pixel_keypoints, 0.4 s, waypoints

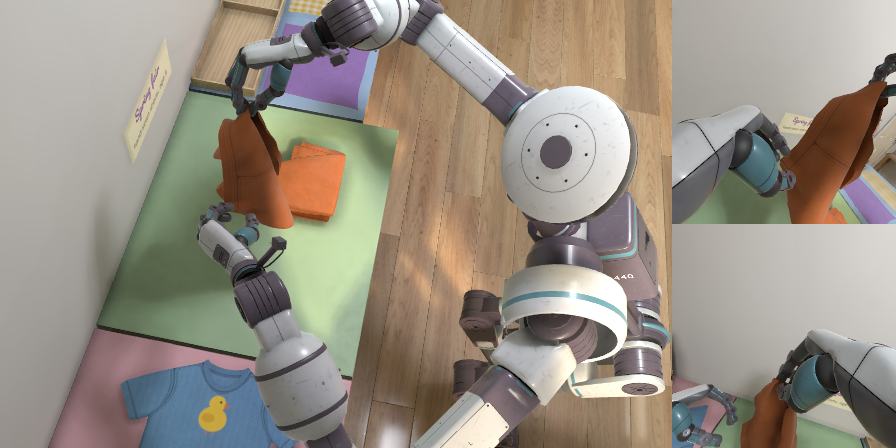R -164 -222 1434, -36 76 53, -93 -33 -16, 0, tips 22 54 150, 31 71 154, 6 68 152. L -197 -15 1522, 17 -43 89, 95 31 -3, 27, tips 21 -35 153, 30 -82 155, 6 -82 155. Base. Camera 2389, 6 -52 -85

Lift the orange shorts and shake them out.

R433241500t503519491i498482492m500496498 L380535486412501487386488487t500505500i500495500m500495500 B500500500
